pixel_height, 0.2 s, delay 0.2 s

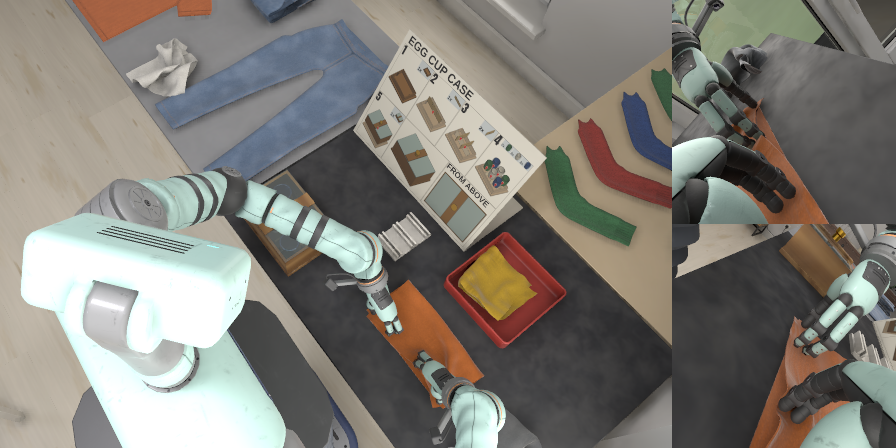R 187 1214 222, -1 100 3, -45 -3 89, 72, tips 12 -4 104, 17 80 106, 3 80 105. L 94 1213 351, 2 100 -3, -62 3 79, 41, tips 13 -14 104, 18 -67 105, 3 -67 105. Base. Camera 1228, 0 90 43, 100 0 0

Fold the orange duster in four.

R428380015500500500498t501502501i500500500m500500500 L381319017500500500505t500505501i500501500m500500500 B500500500
